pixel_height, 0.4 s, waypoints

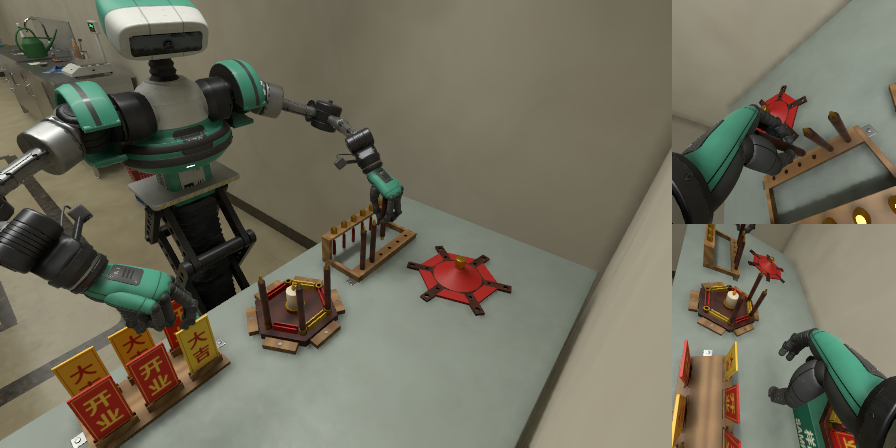R -285 449 394, 0 100 1, 98 -1 22, 52, tips 15 13 124, 24 80 125, 6 81 125, -10 40 66, -22 39 59. L 129 538 845, 0 100 -1, -74 1 67, 7, tips 16 -34 123, 24 -55 124, 6 -58 125, -10 -40 60, -21 -40 54. Base. Camera 689, 0 55 83, 100 1 0

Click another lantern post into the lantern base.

R162321240500500500501t500499500m500500500r500500499l500500500 L376191238501495501493t500486495i499506498m500508496r500499498l500499497 B500500500
